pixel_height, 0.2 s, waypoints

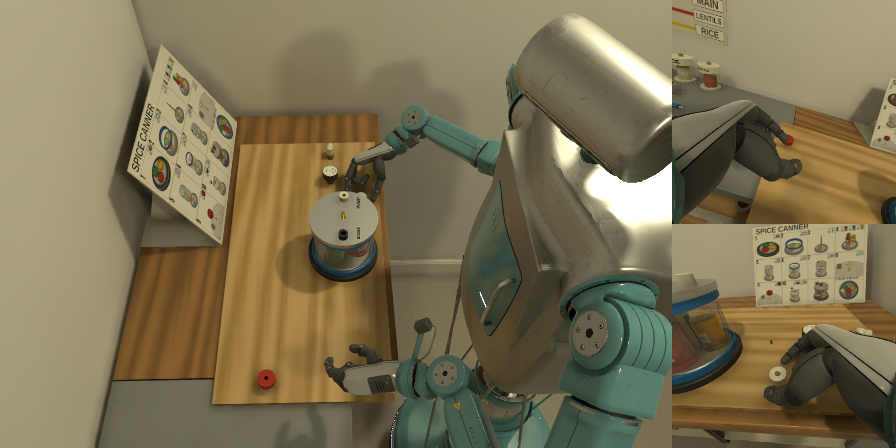R 53 1157 997, -17 71 -69, -97 0 24, 27, tips 16 18 125, 15 76 125, 7 44 74. L 3 1030 501, -41 58 71, 87 0 50, 20, tips 15 -23 124, 15 -71 125, 7 -43 74. Base. Camera 1180, -1 79 62, 100 1 0

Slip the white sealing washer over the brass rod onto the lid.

R361194022500499501489t499509499i500494500m500500500 L342355149500500500501t500500500i500500500m500500500
